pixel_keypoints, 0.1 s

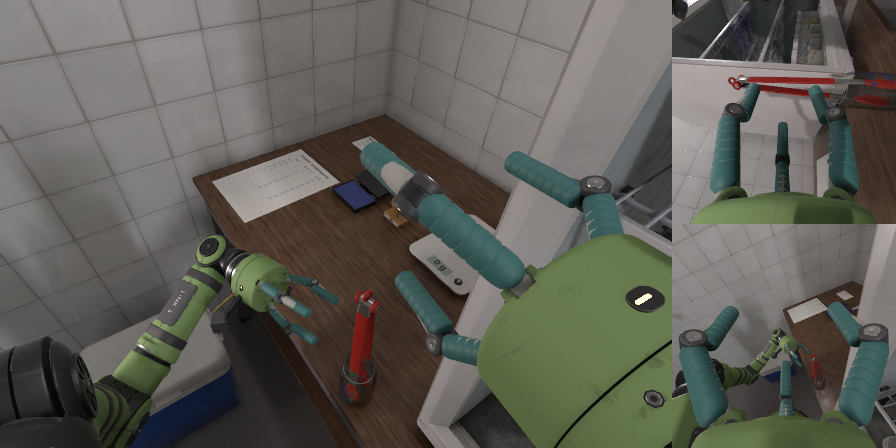R 57 -13 229, -39 -54 74, 88 -45 13, 102. L -30 136 567, 78 34 -52, -22 94 27, 63. Camera 665, 1 -73 -69

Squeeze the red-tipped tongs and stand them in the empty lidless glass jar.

R779712500 L404562532449643535460572536
